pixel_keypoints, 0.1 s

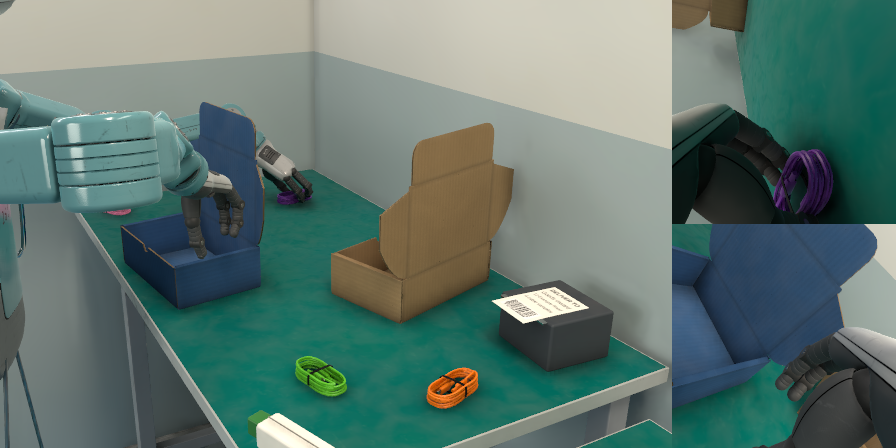R -185 22 1174, 6 88 46, 44 -44 78, 56, tips 15 11 124, 21 82 125, 4 82 125. L -93 -69 1764, 40 61 68, -73 -24 64, 35, tips 15 -19 124, 21 -67 126, 4 -70 125. Base. Camera 1374, 0 -94 -35

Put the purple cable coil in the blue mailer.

R368412500t500499500i500501500m500500500 L434382494452432491464438497t501482496i499514496m500504498 B500500500
